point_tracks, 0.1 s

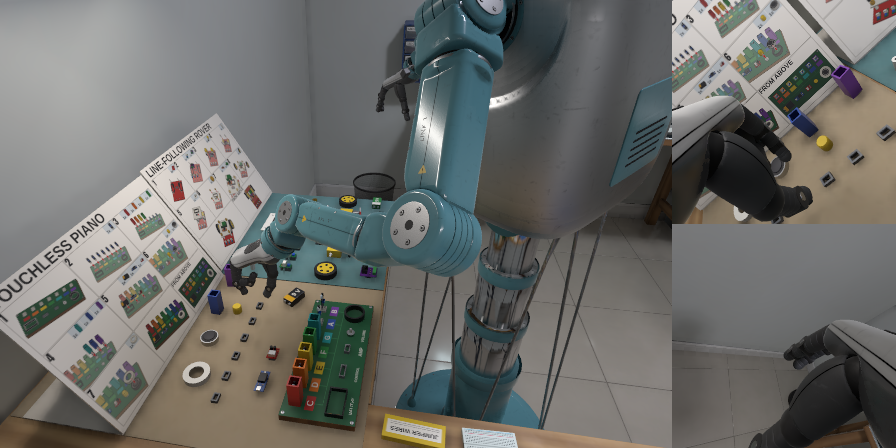R 174 -340 1323, 2 85 53, -62 -40 67, 96, tips 15 -12 123, 21 106 124, 4 106 125. L -163 134 876, -1 85 53, 98 10 -15, 19, tips 16 -23 124, 15 -71 125, 6 -44 72. Base. Camera 668, -2 -85 -53
0: (394.0, 70.7, 1.259)
1: (405.9, 115.9, 1.284)
2: (378.9, 107.1, 1.362)
3: (0.015, -0.012, 0.123)
4: (0.021, 0.106, 0.124)
5: (0.004, 0.106, 0.125)
10: (248.8, 240.4, 0.812)
11: (263.8, 290.7, 0.873)
12: (245.2, 288.3, 0.879)
13: (0.016, -0.023, 0.124)
14: (0.015, -0.071, 0.125)
15: (0.006, -0.044, 0.072)
base: (0.000, 0.000, 0.000)

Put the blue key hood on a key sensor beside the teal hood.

0: (394.1, 70.5, 1.259)
1: (405.9, 115.8, 1.284)
2: (378.9, 107.0, 1.362)
10: (221.8, 238.1, 0.837)
11: (238.9, 287.3, 0.897)
12: (221.2, 284.7, 0.904)
14: (0.015, -0.070, 0.125)
15: (0.006, -0.044, 0.074)
